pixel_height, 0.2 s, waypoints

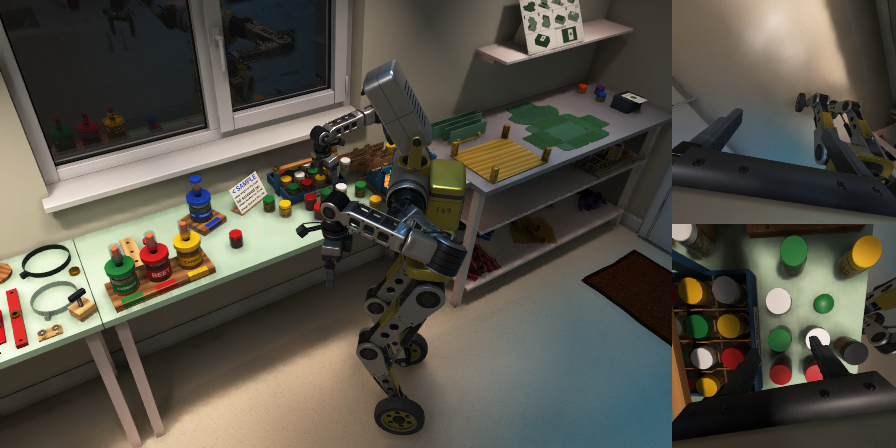R -15 1166 1789, 15 98 15, 69 1 -73, 69. L 9 972 1040, 0 100 0, 17 0 99, 110. Base. Camera 1307, 1 62 79, 100 -1 0

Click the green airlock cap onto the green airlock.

R337185111501512498500 L333267335 B500500500
